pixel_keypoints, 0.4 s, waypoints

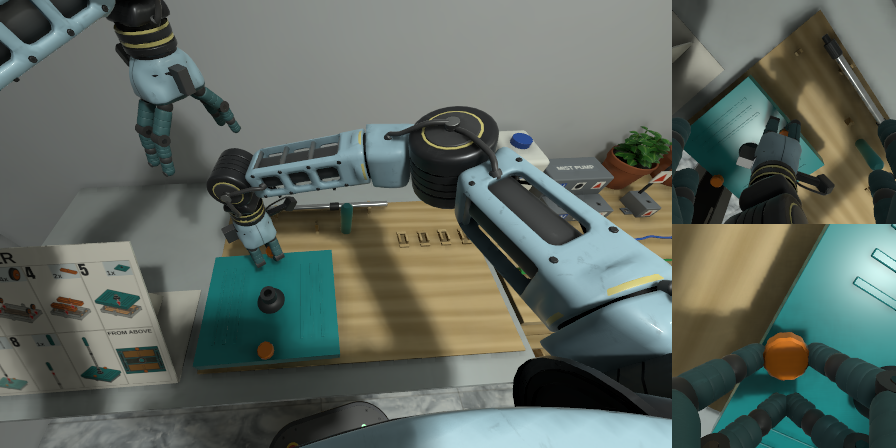R -155 64 604, 0 61 79, 56 66 -50, 21, tips 18 -17 130, 19 20 131, -19 6 130, -19 -4 130. L -227 -135 455, 0 61 79, 57 -65 50, 112, tips 19 66 131, 19 -66 131, -19 -66 131, -19 66 131. Base. Camera 617, 0 -61 -79

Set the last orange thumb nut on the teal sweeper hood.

R415493516425538506430551518t500520491i498468483m500473482r500527481 L323257500391347500324407500 B500500500
